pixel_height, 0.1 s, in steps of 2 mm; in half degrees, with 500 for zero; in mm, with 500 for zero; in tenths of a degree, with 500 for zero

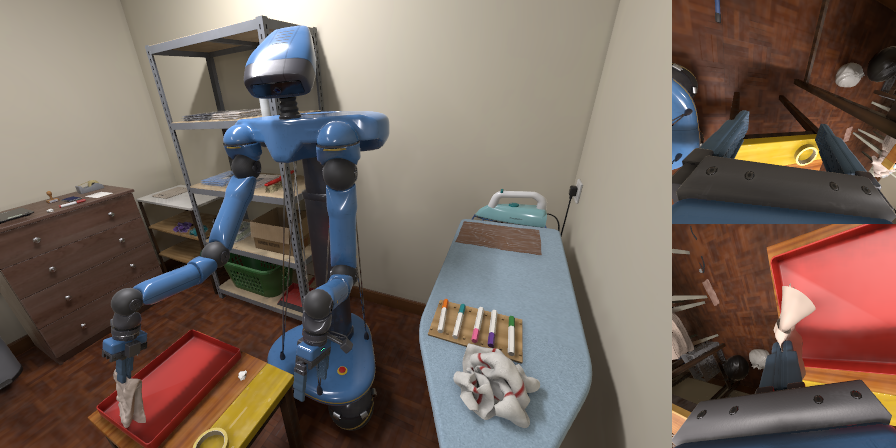R -669 699 607, -19 93 -32, 42 37 83, 2. L -125 707 556, -17 94 -29, -47 -33 -82, 94. Base. Camera 1476, -3 41 91, 100 8 0

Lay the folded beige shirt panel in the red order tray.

R121378387499500500498 L310382385 B500500500
